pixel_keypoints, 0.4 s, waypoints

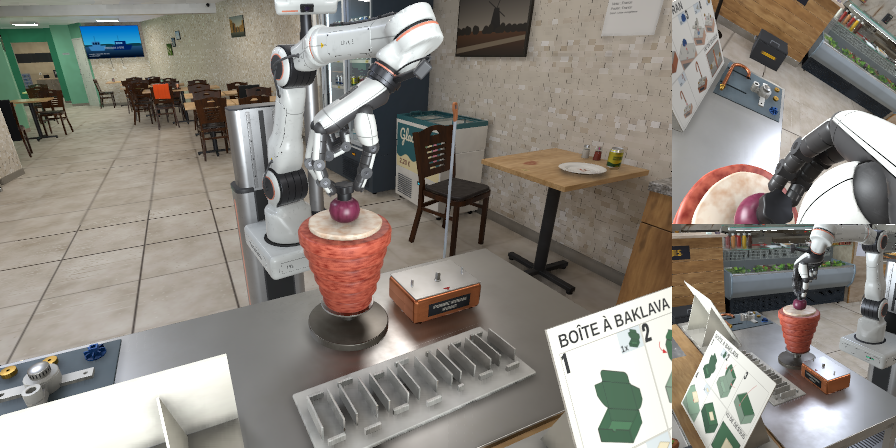R 16 -79 766, 4 92 38, -99 7 -7, 31, tips 21 39 177, 34 93 178, 8 90 178, -14 61 79, -31 59 72. Camera 571, -4 -91 -40

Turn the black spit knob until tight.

R505345495522438497493441496t498497500i500501500m500502500r500500500l501500500
